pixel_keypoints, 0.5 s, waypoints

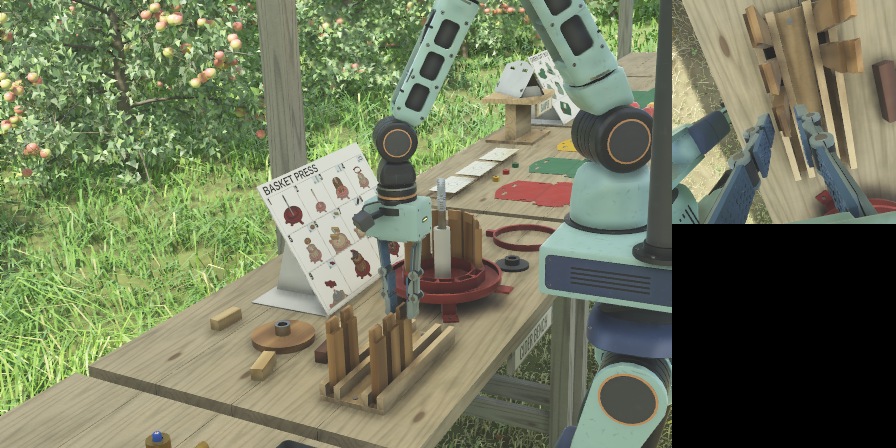R 110 132 1402, 6 95 30, -86 -10 50, 27. Base. Camera 1509, -6 -95 -31

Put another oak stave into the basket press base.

R561515500570617505559614495 B500500500
